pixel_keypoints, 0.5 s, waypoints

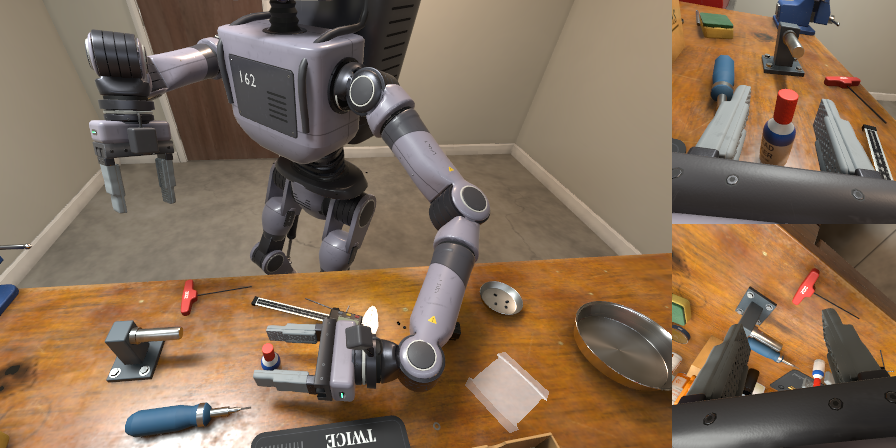R -312 -40 515, -2 94 34, 63 -25 74, 64. L -94 188 453, -99 0 12, 10 -64 76, 56. Camera 497, 2 -76 -65

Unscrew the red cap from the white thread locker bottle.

R295348500 L509701509436673526425740543
